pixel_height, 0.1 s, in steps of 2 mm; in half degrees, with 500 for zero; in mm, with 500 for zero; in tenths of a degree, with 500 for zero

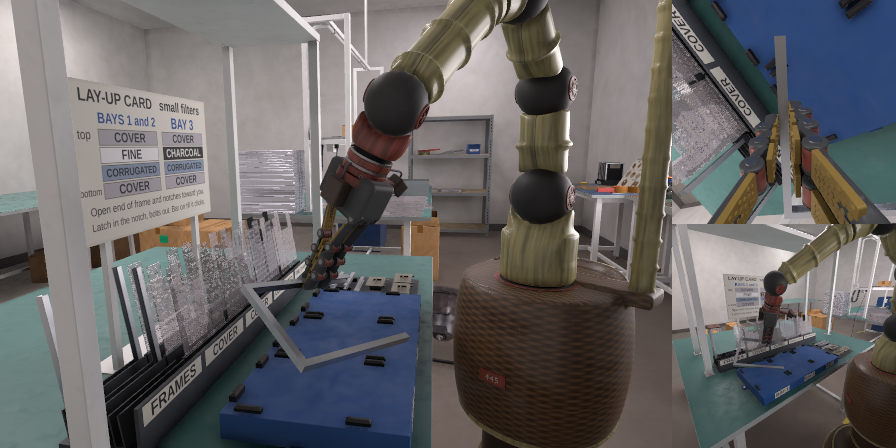R -34 192 652, -41 88 23, 58 44 -68, 8. Base. Camera 1152, 0 17 98, 100 2 0

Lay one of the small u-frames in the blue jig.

R322286468487531490498 B500500500
